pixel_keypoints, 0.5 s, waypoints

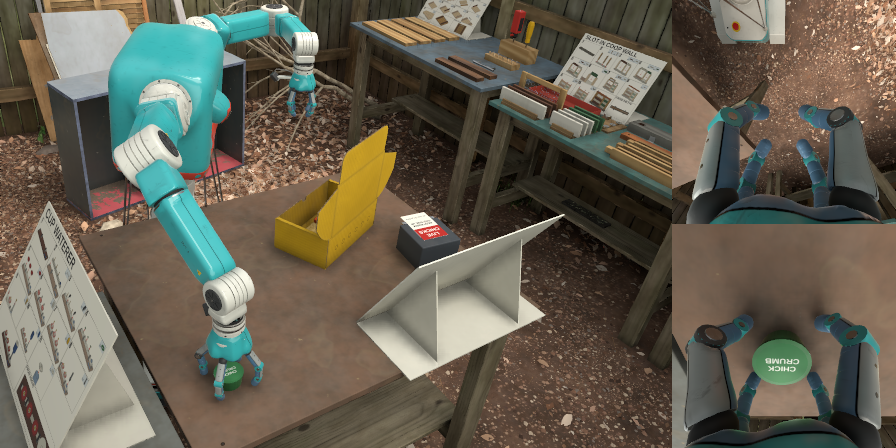R -208 295 1207, -9 83 55, 98 18 -10, 88, tips 0 -51 123, 50 0 123, 0 50 123, -50 0 123. L -112 -362 1967, -9 83 55, -75 -42 51, 47, tips 0 30 124, 30 0 123, 0 -30 123, -31 0 123. Base. Camera 1706, 9 -83 -55

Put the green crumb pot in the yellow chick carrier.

R393656500372717499415729501t500512500i488500500m500489500r511500500 L466275500456323501473335499i500500500m500499500r500500500 B500500500
